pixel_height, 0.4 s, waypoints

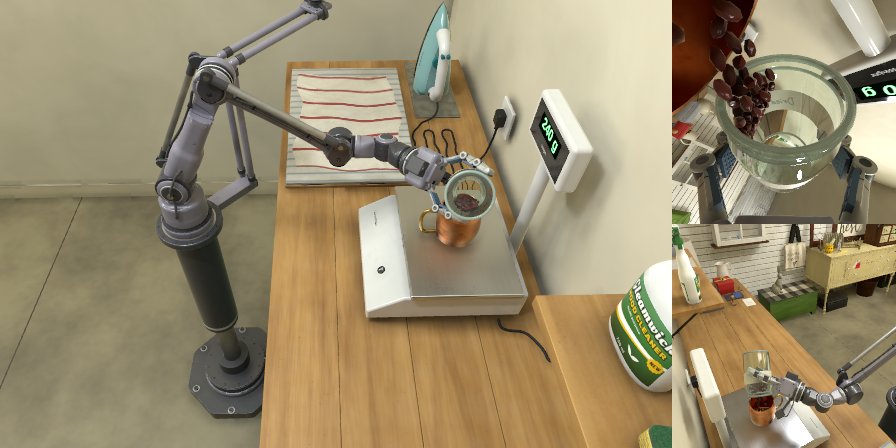R 259 668 661, 64 -15 -75, 42 -75 51, 86. Camera 952, 0 75 66, 100 0 0

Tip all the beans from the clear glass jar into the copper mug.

R475186291482500506484
